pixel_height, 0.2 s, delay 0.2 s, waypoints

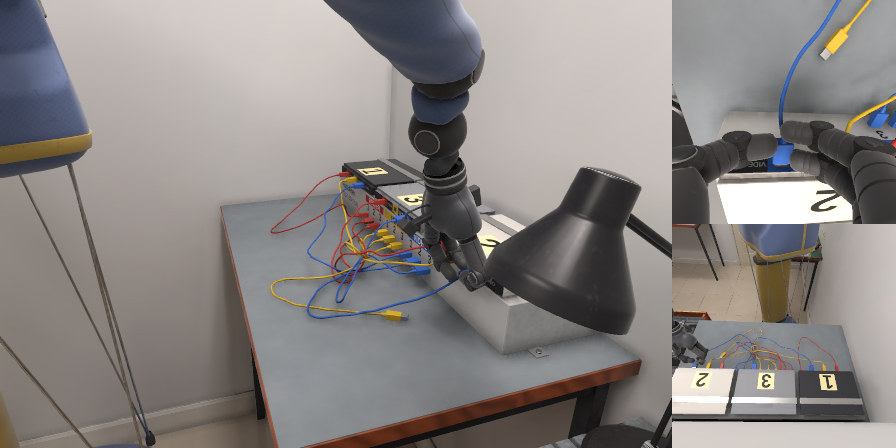R 203 354 668, 26 94 21, -33 -11 94, 6, tips 0 -18 160, 15 6 162, -15 16 162. Camera 464, 0 36 93, 100 1 0

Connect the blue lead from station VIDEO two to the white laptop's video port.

R463274110496500499494t500528480i500477483m500475484
